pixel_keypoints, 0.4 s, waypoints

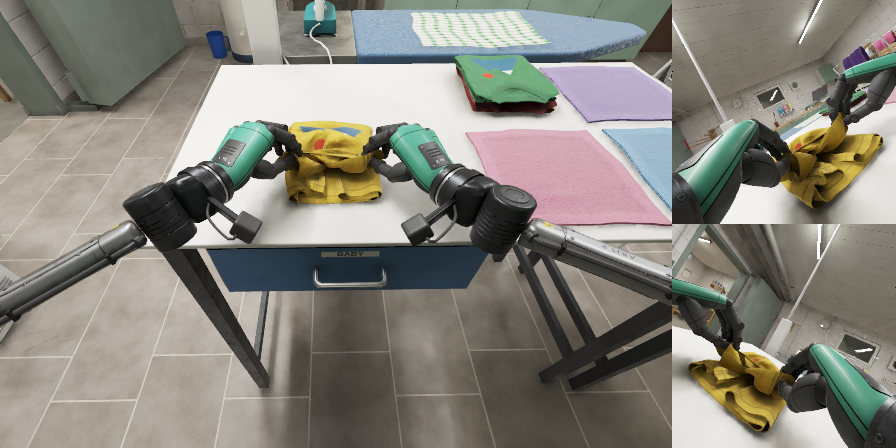R 60 -101 520, -46 0 89, -26 -96 -14, 0, tips 16 49 120, 21 61 126, 4 60 126, -12 53 121, -28 55 109. L -73 -105 521, 44 -1 90, -26 96 14, 0, tips 15 -49 121, 21 -61 126, 4 -59 126, -13 -54 122, -27 -56 109. Base. Head 0 42. Camera 1281, 0 -64 -76

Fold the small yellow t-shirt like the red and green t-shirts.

R593401479539425483536407481t501506498i499487496m500495498r500500500 L399397481452423484455405482t501493497i499511496m500505498r500499500l500500500 B500500500
